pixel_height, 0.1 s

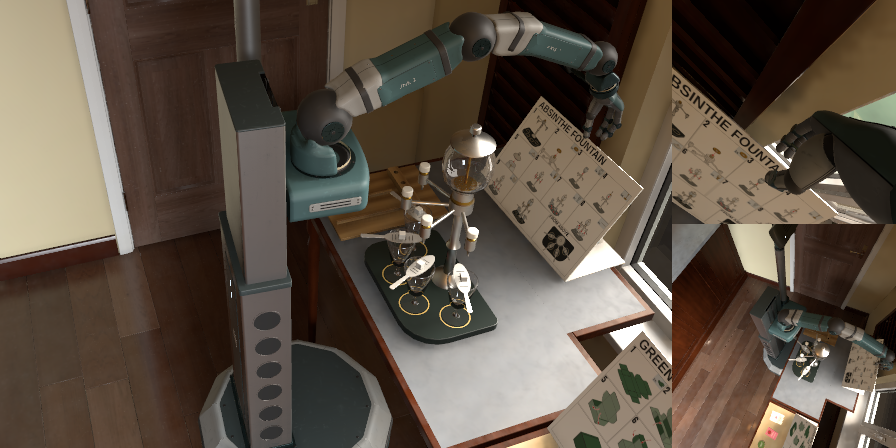R 681 1110 1576, -19 97 -11, 90 22 38, 31, tips 15 24 125, 21 69 126, 4 70 125. Base. Camera 1415, 2 67 74, 100 -4 0

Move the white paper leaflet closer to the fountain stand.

R595135293500500500501t500499499i500500500m500501500 B500500500
